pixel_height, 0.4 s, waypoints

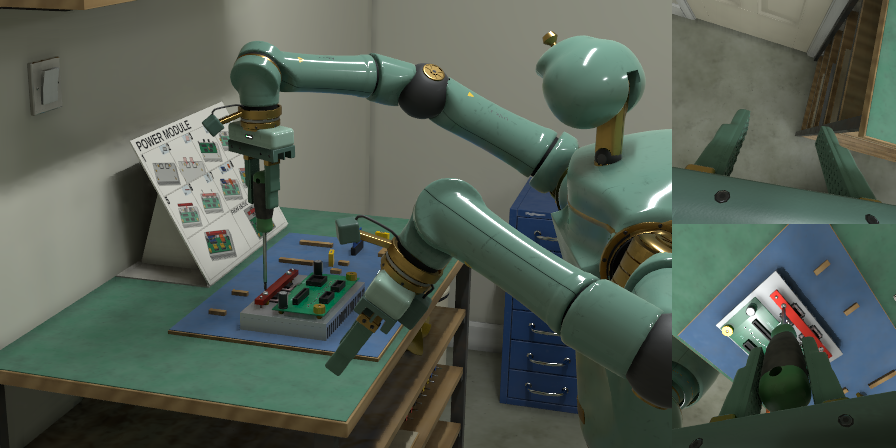R -115 479 1755, 2 100 2, -70 0 71, 33. L 14 520 1220, -54 83 13, 24 1 97, 60. Camera 702, 0 29 96, 100 -1 0

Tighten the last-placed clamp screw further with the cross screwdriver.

R264198222500390501494 L344350182500500500500
